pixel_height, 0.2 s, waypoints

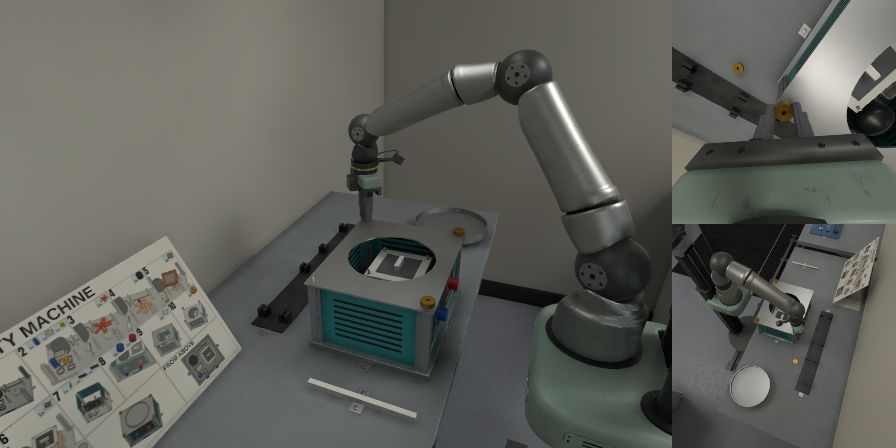R 56 479 1015, 0 100 0, 26 0 -96, 25. Base. Camera 671, -2 44 90, 100 5 0

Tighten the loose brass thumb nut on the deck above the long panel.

R365214192500499500475 B500500500
